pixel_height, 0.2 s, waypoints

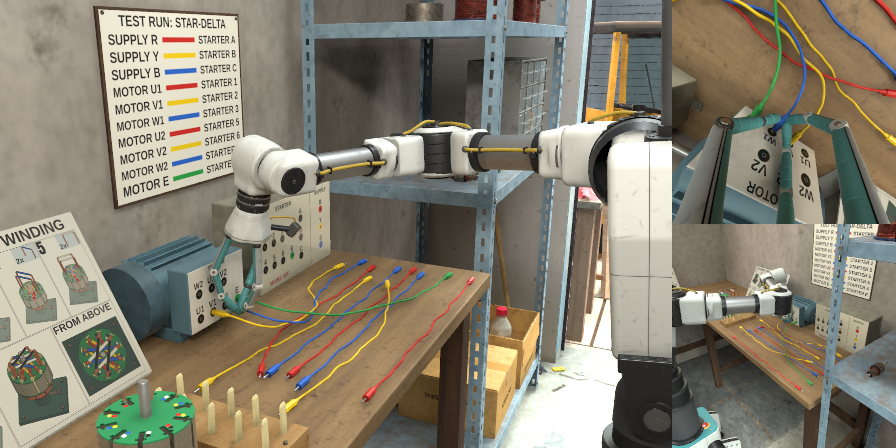R -192 478 1146, -20 97 11, -37 3 -93, 6, tips 0 -12 199, 8 6 198, -1 6 197. Base. Camera 533, 0 27 96, 100 1 0

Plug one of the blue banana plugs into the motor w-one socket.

R235304057500500501505t500519493i479487490m515486491 B500500500
